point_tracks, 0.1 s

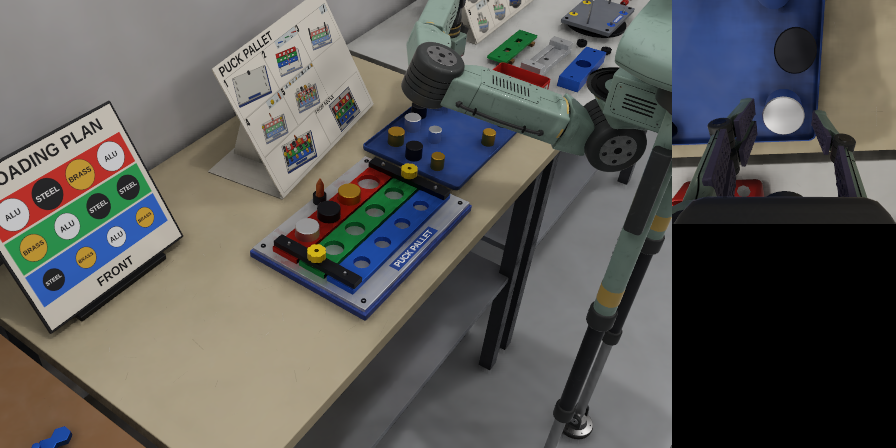R 249 -326 1790, -1 75 66, -77 -43 48, 60. Base. Camera 985, 1 -75 -66
0: (443.6, 42.2, 1.711)
1: (452.2, 93.4, 1.771)
2: (424.6, 82.1, 1.809)
base: (0.000, 0.000, 0.000)

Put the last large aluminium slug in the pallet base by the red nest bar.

0: (443.1, 47.4, 1.719)
1: (451.6, 98.2, 1.779)
2: (424.1, 86.8, 1.817)
